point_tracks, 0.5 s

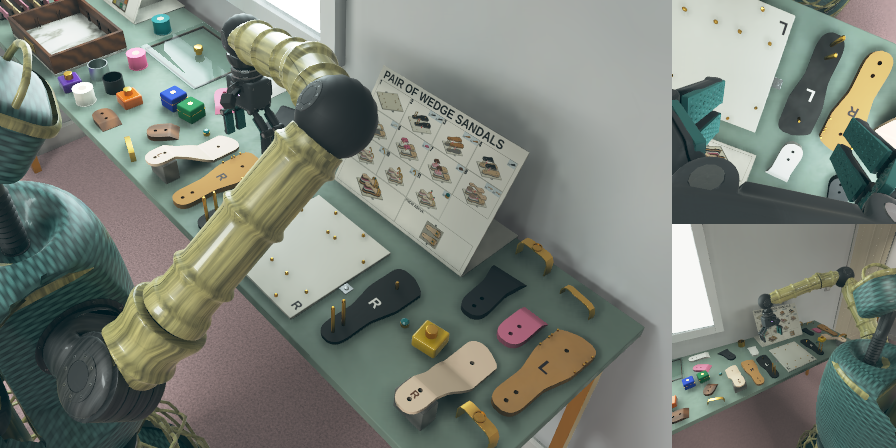R -176 -179 1501, 1 80 60, -70 -42 58, 112. Base. Camera 1138, 0 -71 -70
0: (247.8, 87.7, 1.429)
1: (272.6, 150.4, 1.463)
2: (233.7, 128.4, 1.539)
base: (0.000, 0.000, 0.000)

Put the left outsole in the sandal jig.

0: (233.4, 102.6, 1.453)
1: (258.5, 163.6, 1.490)
2: (221.1, 140.7, 1.565)
